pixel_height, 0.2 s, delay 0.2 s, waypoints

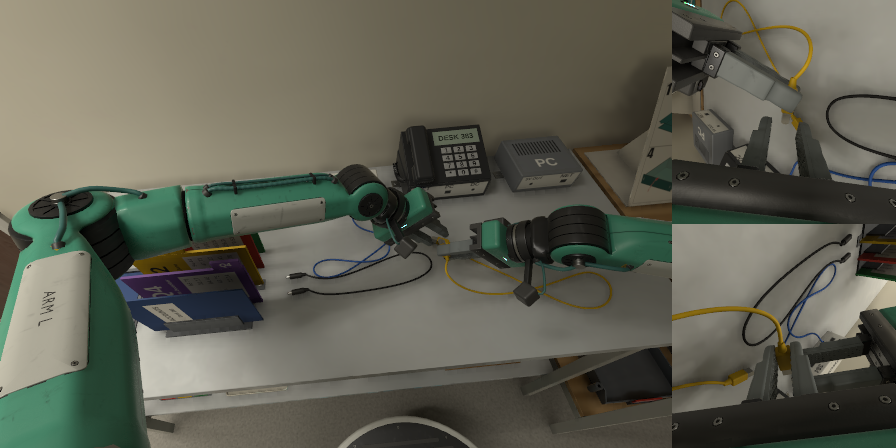R 188 552 332, -69 66 29, -70 -71 -6, 14. L 166 538 363, 71 71 7, -70 71 -6, 26. Base. Camera 643, -4 80 59, 100 5 0

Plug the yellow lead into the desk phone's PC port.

R446251091500499500486 L422231140492472520500 B500500500
